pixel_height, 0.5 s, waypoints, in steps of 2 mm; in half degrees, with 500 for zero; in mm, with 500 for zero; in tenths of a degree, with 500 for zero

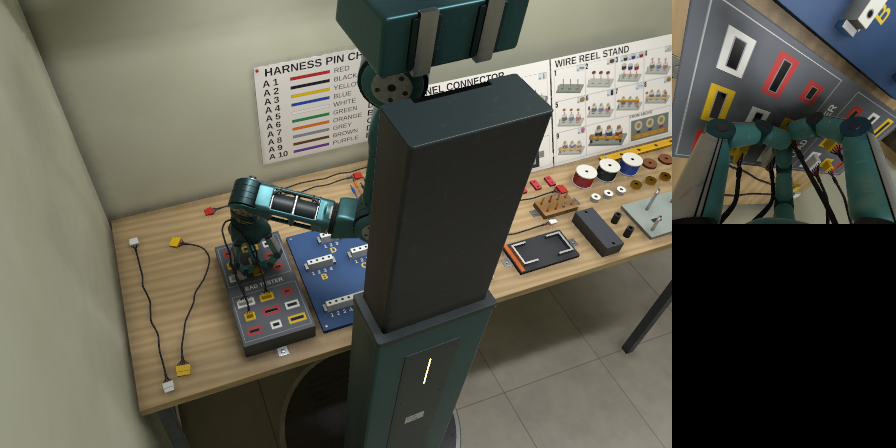R -165 1090 835, 10 97 -24, 33 -26 -91, 6, tips 0 -2 130, 12 7 137, -16 9 138. Base. Camera 1924, 1 75 67, 100 -2 0

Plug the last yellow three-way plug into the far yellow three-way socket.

R256266416504500501494t500491507i497498499m511494497 B500500500
